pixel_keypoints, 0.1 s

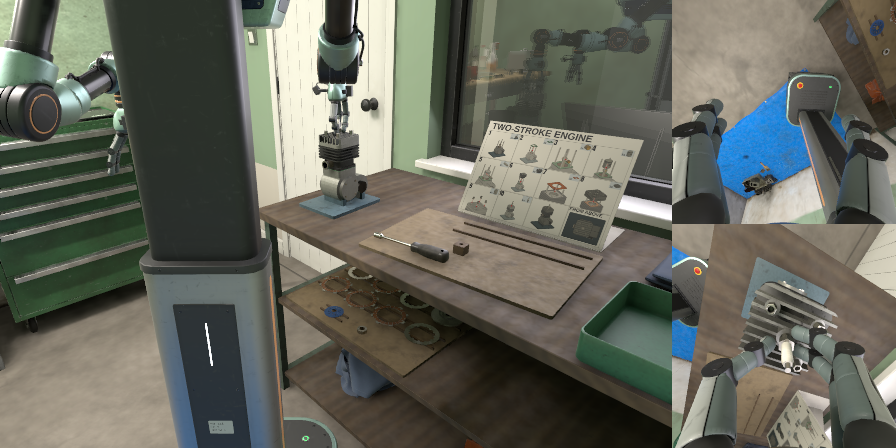R 8 -298 1415, 2 91 41, 34 -39 85, 17, tips 0 -18 145, 12 16 147, -12 17 146. L -474 -138 1105, 3 92 39, 100 -2 -3, 126, tips 0 75 145, 12 -74 147, -12 -74 147. Base. Camera 540, -2 -92 -40

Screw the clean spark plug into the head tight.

R501298500503359500500355501t500501500i500500500m500500500 L297341500337414500278416500
